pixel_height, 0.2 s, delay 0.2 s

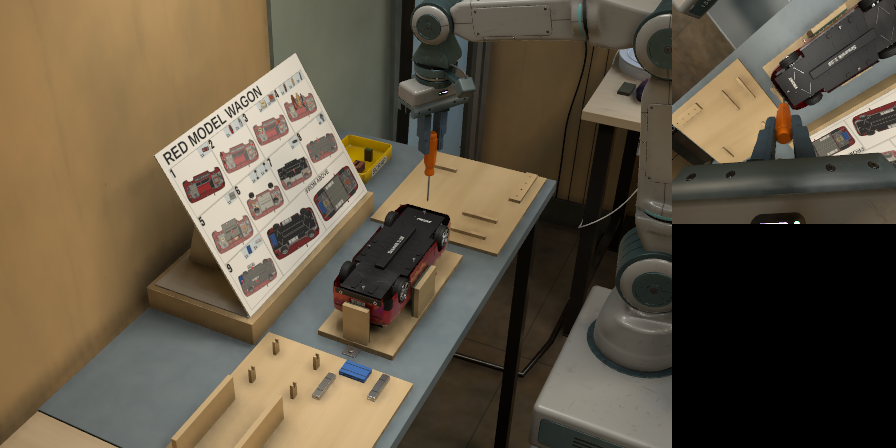R 148 745 1318, -1 100 2, -86 0 -52, 17. Camera 983, -1 57 82, 100 2 0

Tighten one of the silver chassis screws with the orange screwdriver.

R427148231499491499483
